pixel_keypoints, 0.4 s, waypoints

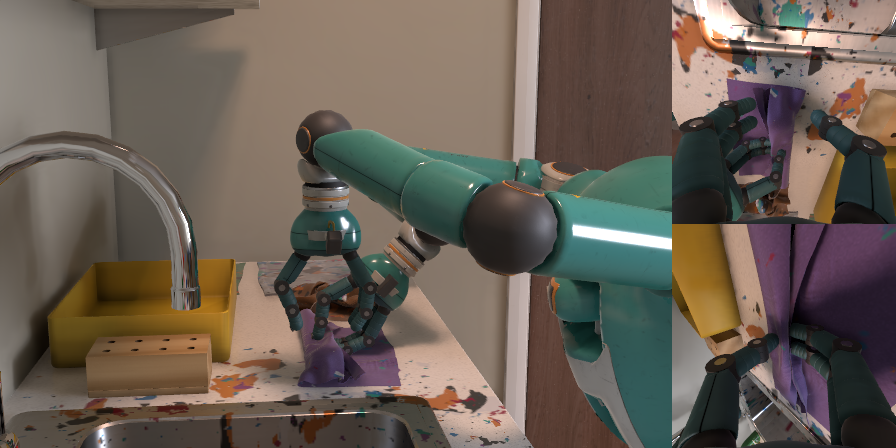R -13 166 1216, -68 73 5, 72 66 22, 10, tips 0 -14 145, 12 12 145, -12 13 145. L -13 123 1085, 0 98 19, -99 2 -10, 60, tips 0 39 146, 12 -38 147, -12 -38 147. Base. Camera 412, -1 -98 -18

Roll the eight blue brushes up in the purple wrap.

R545581500481658500498680501t500500501i500501501m500503501 L489505500457640500520637500t500501500i500500500m500500500 B500500500
